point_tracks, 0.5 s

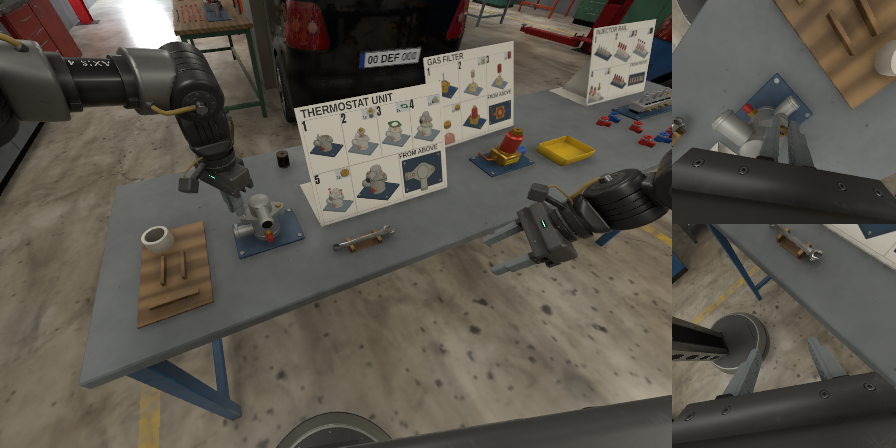R 329 63 556, -57 48 67, 15 -74 66, 64. L -229 -36 617, 0 67 74, -85 -39 36, 12. Base. Head -7 48. Camera 1430, 0 -67 -74
0: (558.5, 225.8, 0.476)
1: (498.7, 270.7, 0.529)
2: (488.9, 237.6, 0.584)
10: (218.7, 163.7, 0.528)
11: (230.5, 204.7, 0.623)
12: (240.5, 210.0, 0.611)
base: (0.000, 0.000, 0.000)
head: (-0.123, 0.838)

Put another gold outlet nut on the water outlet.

0: (558.4, 225.7, 0.476)
1: (498.5, 270.6, 0.528)
2: (488.8, 237.5, 0.584)
10: (222.2, 165.9, 0.533)
11: (234.0, 206.3, 0.628)
12: (242.8, 211.0, 0.617)
head: (-0.124, 0.835)
